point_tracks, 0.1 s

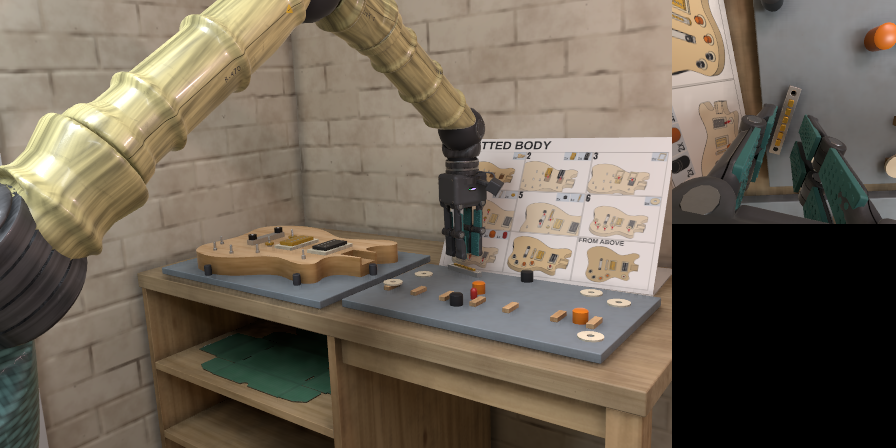R 253 45 1262, 6 98 20, -87 15 -48, 27. Camera 1257, -6 -98 -20
0: (461.8, 185.5, 1.238)
1: (472.2, 243.7, 1.273)
2: (453.9, 247.7, 1.251)

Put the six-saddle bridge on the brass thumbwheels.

0: (462.1, 188.3, 1.239)
1: (472.5, 246.4, 1.274)
2: (454.2, 250.4, 1.252)
